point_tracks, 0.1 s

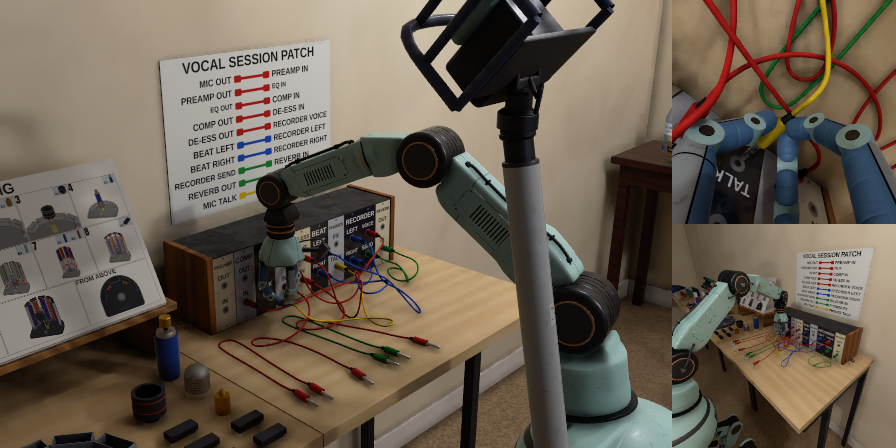R -113 163 1718, 1 94 34, -50 30 -81, 6, tips 0 -15 146, 6 7 143, -5 7 143. Base. Camera 782, 0 -94 -33
0: (280.5, 246.8, 1.678)
1: (285.7, 296.4, 1.729)
2: (279.1, 300.9, 1.708)
3: (0.000, -0.015, 0.146)
4: (0.006, 0.007, 0.143)
5: (-0.005, 0.007, 0.143)
base: (0.000, 0.000, 0.000)

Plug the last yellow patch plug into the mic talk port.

0: (278.3, 246.0, 1.682)
1: (283.9, 295.8, 1.732)
2: (277.5, 300.0, 1.712)
3: (0.000, 0.005, 0.135)
4: (-0.011, -0.006, 0.129)
5: (0.012, -0.007, 0.129)
